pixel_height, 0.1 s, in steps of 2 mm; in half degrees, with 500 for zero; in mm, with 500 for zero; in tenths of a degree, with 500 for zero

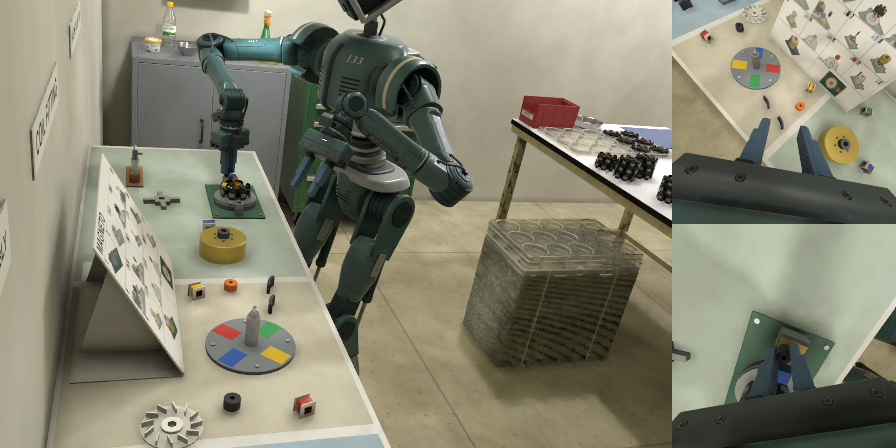R -217 735 1845, 0 100 0, 64 0 77, 17. L 8 556 1354, -39 78 -49, -78 -1 62, 36. Base. Camera 1649, 6 42 90, 99 -14 0

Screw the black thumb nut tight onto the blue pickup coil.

R227168458500513500483 L304186547 B500500500
